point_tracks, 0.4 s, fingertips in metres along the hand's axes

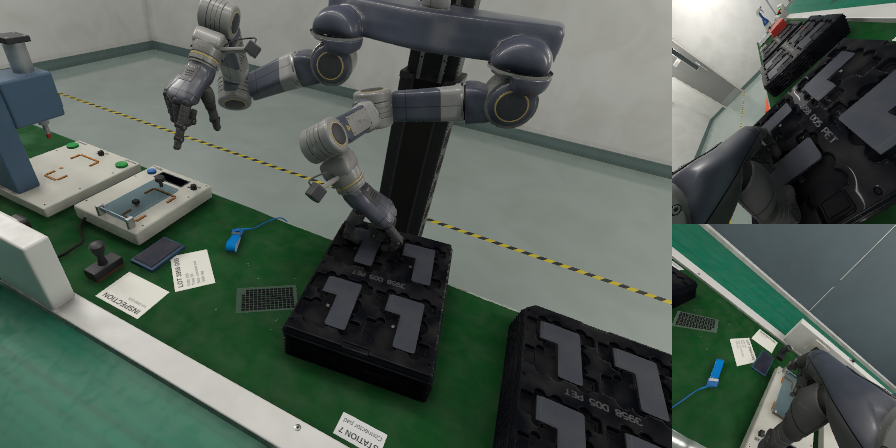R -289 -187 806, -9 80 59, -44 50 -74, 72, tips 15 -12 123, 15 106 124, 6 44 74, -10 40 66, -22 39 59. L 69 47 784, -5 76 65, -93 -27 24, 27, tips 16 -18 107, 16 -76 107, 6 -44 73, -10 -41 63, -22 -39 59. Camera 563, 9 -80 -60
0: (189.1, 74.5, 0.735)
1: (211.9, 126.7, 0.840)
2: (180.7, 141.0, 0.772)
3 thumb: (0.015, -0.012, 0.123)
4 index: (0.015, 0.106, 0.124)
5 middle: (0.006, 0.044, 0.074)
6 ring: (-0.010, 0.040, 0.066)
7 little: (-0.022, 0.039, 0.059)
10: (375.7, 199.3, 0.705)
11: (358.0, 243.0, 0.789)
12: (380.0, 249.5, 0.778)
13 thumb: (0.016, -0.018, 0.107)
14 index: (0.016, -0.076, 0.107)
15 middle: (0.006, -0.044, 0.073)
16 ring: (-0.010, -0.041, 0.063)
17 little: (-0.022, -0.039, 0.059)

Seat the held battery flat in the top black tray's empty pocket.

0: (189.3, 74.6, 0.735)
1: (212.0, 126.7, 0.840)
2: (180.9, 141.1, 0.772)
4 index: (0.016, 0.105, 0.124)
5 middle: (0.006, 0.043, 0.074)
10: (376.4, 195.2, 0.700)
11: (358.4, 239.6, 0.784)
12: (380.7, 246.1, 0.773)
14 index: (0.016, -0.076, 0.108)
15 middle: (0.006, -0.044, 0.074)
16 ring: (-0.010, -0.041, 0.065)
17 little: (-0.021, -0.040, 0.059)
